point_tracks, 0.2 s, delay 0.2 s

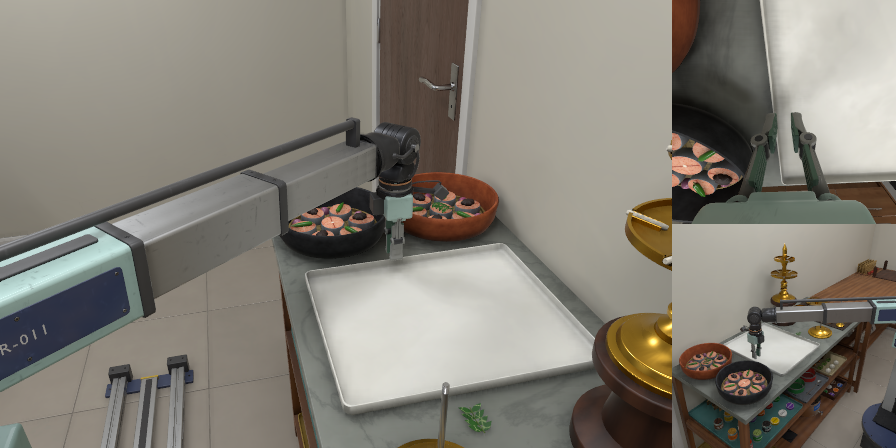R 119 51 1125, 4 88 48, 19 46 -87, 18. Base. Camera 647, -3 -87 -48
0: (394.0, 195.0, 1.068)
1: (390.5, 243.5, 1.142)
2: (395.8, 252.8, 1.109)
base: (0.000, 0.000, 0.000)

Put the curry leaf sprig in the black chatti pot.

0: (409.5, 212.2, 0.984)
1: (411.5, 264.1, 1.059)
2: (409.6, 280.9, 0.997)
